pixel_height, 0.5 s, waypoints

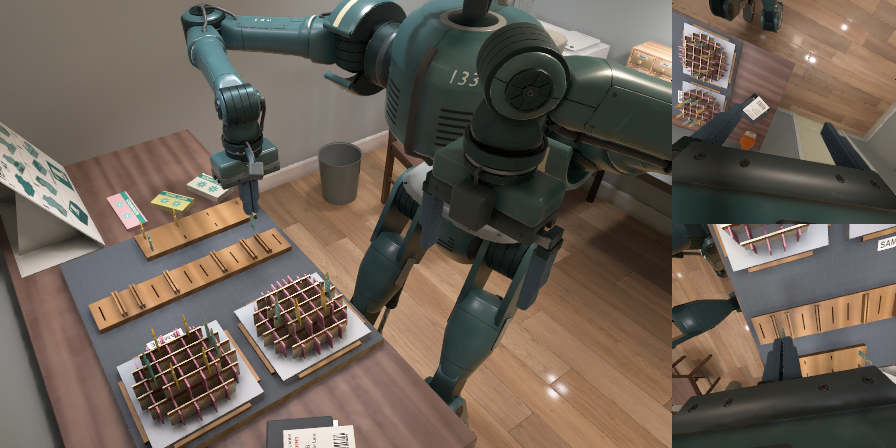R -157 624 802, 0 100 0, -83 0 -57, 2. L 145 389 404, 0 100 0, 69 0 -73, 110. Base. Camera 771, 0 64 77, 100 0 0

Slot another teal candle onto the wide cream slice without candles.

R299239156500500500498 L475263382 B500500500
